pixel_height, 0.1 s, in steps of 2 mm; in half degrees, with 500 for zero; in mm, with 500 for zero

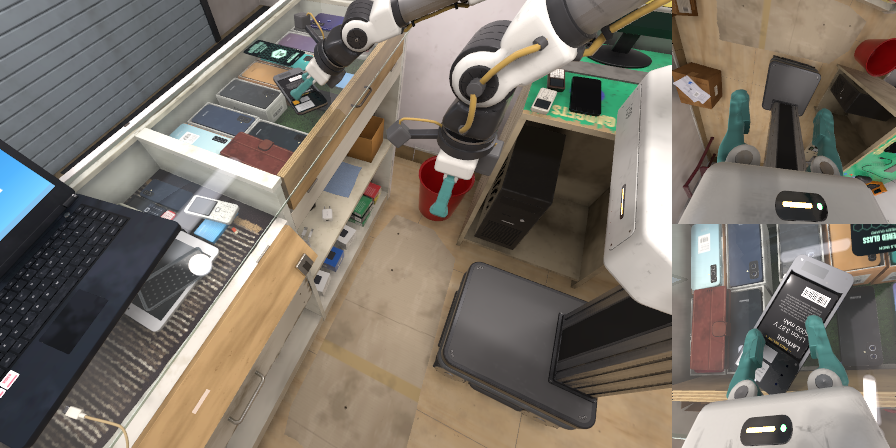R -106 426 644, -66 71 24, 35 0 94, 47. L 142 388 305, 0 100 0, 46 0 89, 72. Camera 1368, -6 84 54, 100 7 0

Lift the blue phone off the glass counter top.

R302085470500500500500 L447187490500500500500
